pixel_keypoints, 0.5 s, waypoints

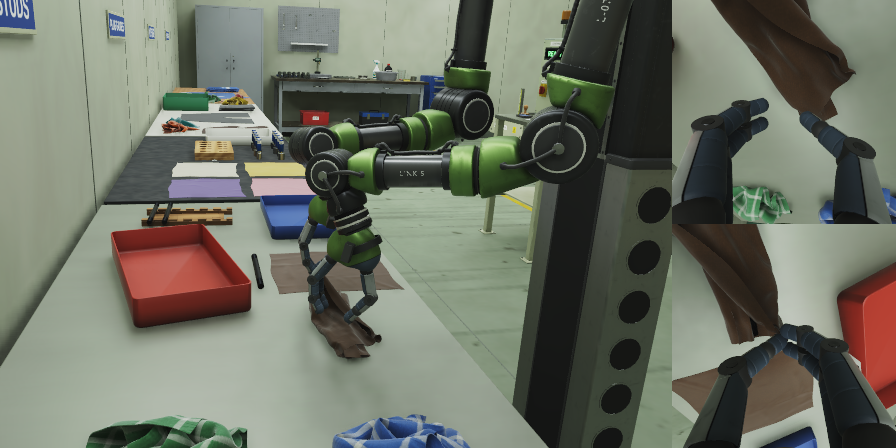R -41 80 1158, -29 92 25, -95 -25 -18, 0, tips 0 -5 146, 12 5 147, -12 5 147. L 0 145 1007, -26 91 31, 90 35 -26, 34, tips 0 26 145, 12 -25 147, -12 -25 147. Base. Camera 1316, 4 -96 -29

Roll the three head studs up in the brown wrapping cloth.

R496475500484562500472556499t500526485i500480489m500481490 L529535516528640509503618528t500500501i500500501m500500500 B500500500
